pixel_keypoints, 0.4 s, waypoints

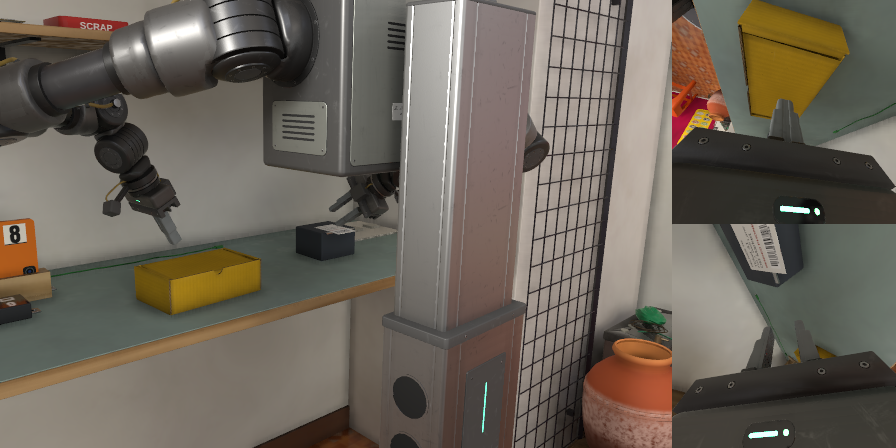R 5 -22 1434, -72 51 47, 38 86 -34, 30. L -326 26 1188, 31 79 52, -73 -16 67, 0. Base. Camera 415, 2 -98 -21

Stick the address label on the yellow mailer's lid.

R564472518523476526528504535 L309445499
